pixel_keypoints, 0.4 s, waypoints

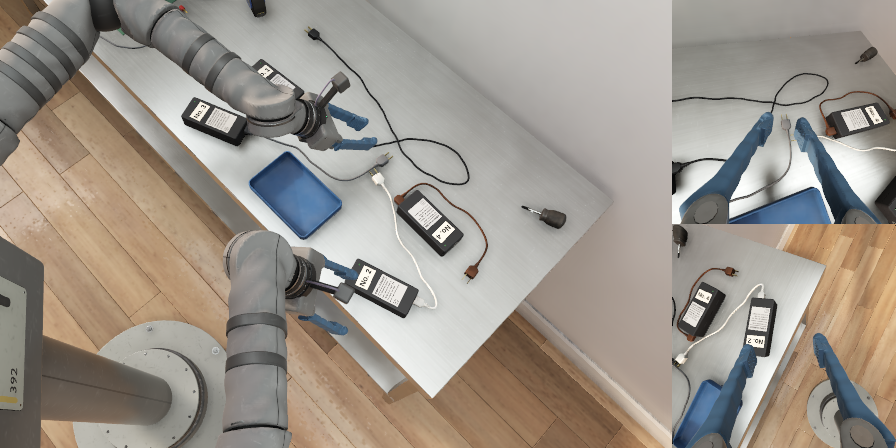R 10 135 936, 47 34 82, -19 94 -28, 82. L 55 -183 1079, 66 3 75, 35 88 -33, 31. Camera 1063, 3 -37 -93

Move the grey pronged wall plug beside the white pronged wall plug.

R470589497509572498499657497 L486348499531378499522347499
